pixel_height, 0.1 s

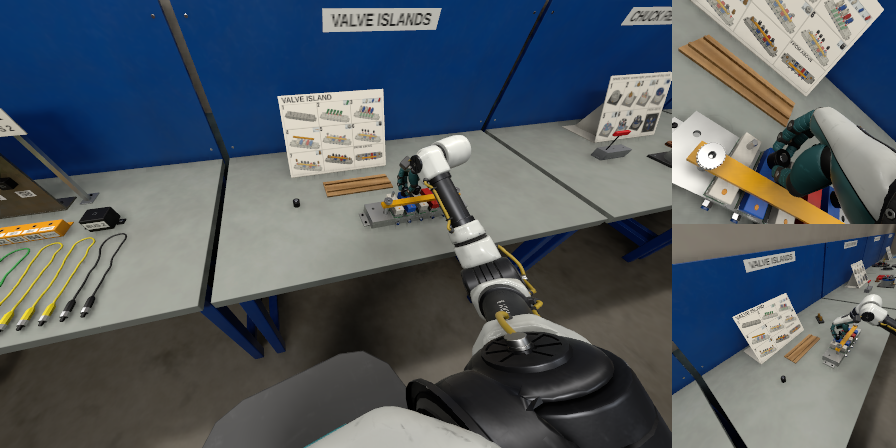R 241 480 590, 0 100 0, -24 0 97, 15, tips 13 31 124, 25 61 125, 4 62 125, -10 43 56, -22 41 51. Base. Head -23 46. Camera 571, 1 74 67, 100 -1 0

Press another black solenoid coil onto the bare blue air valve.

R404188091500500500504t500497500i501503500m499503500r500500500l501499501 B500500500
